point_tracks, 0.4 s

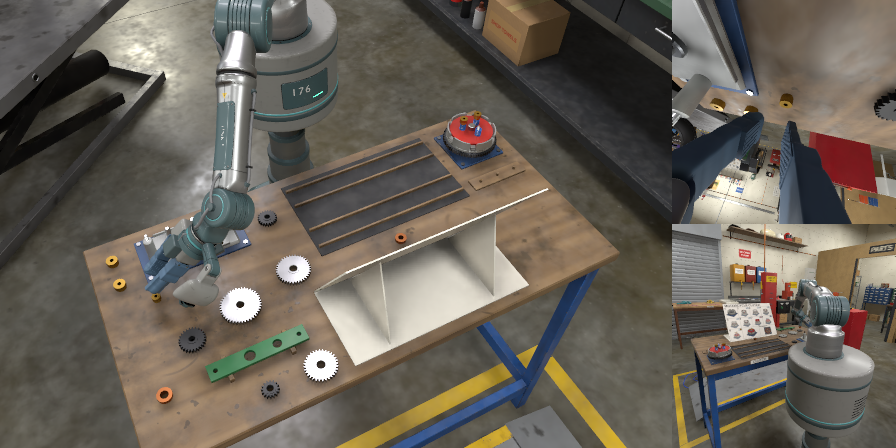R -372 125 1238, -68 61 40, 30 73 -61, 27. Base. Camera 1084, -1 -64 -77
0: (187.7, 249.2, 1.190)
1: (152.3, 275.2, 1.252)
2: (154.9, 293.2, 1.224)
base: (0.000, 0.000, 0.000)

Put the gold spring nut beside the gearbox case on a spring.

0: (186.7, 250.5, 1.190)
1: (150.7, 276.8, 1.251)
2: (153.6, 294.8, 1.222)
